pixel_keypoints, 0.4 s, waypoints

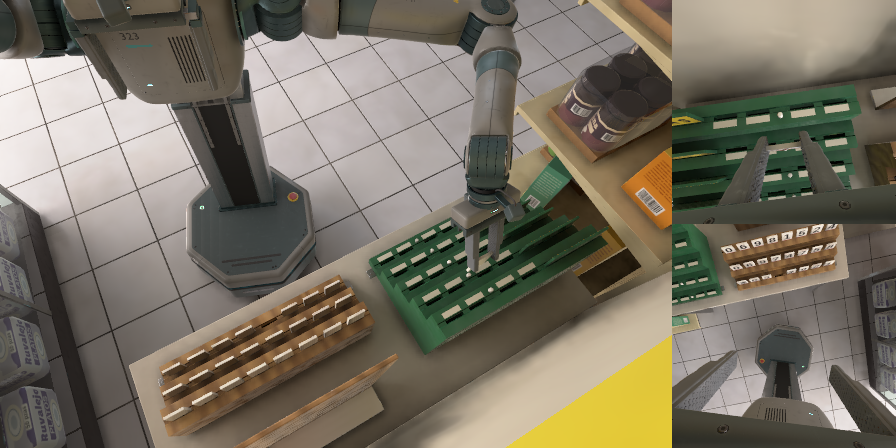R -260 -215 659, -1 43 90, -99 12 -7, 128. L 313 74 913, 19 73 65, -88 43 -22, 43. Base. Camera 1150, 1 -43 -90

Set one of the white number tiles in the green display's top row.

R300190500380283500282297500 L712481479695554481715537479 B500500500
